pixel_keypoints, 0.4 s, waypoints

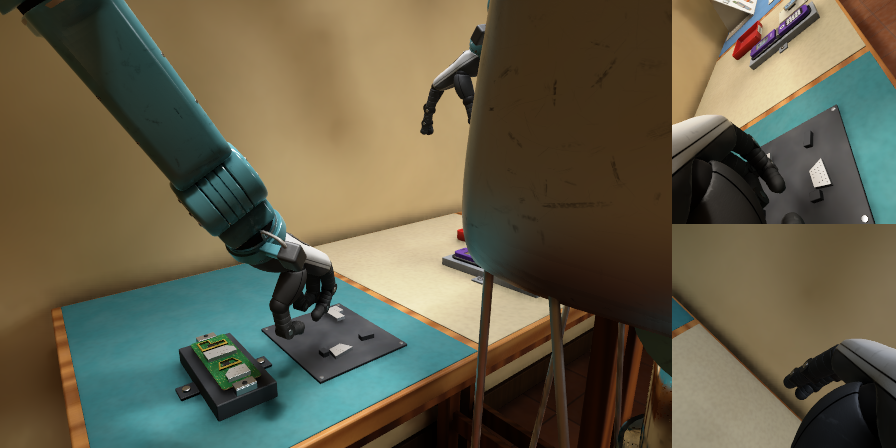R 212 -176 814, 3 96 26, -60 -19 78, 96, tips 15 -12 123, 21 106 124, 4 106 125. L -36 129 546, 1 96 29, -54 25 -80, 11, tips 18 -28 107, 18 -66 107, 7 -44 74. Base. Camera 318, -3 -96 -26

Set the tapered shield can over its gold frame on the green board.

R615254500 L490525536494666532490651531t500500500i500500500m500500500 B500500500
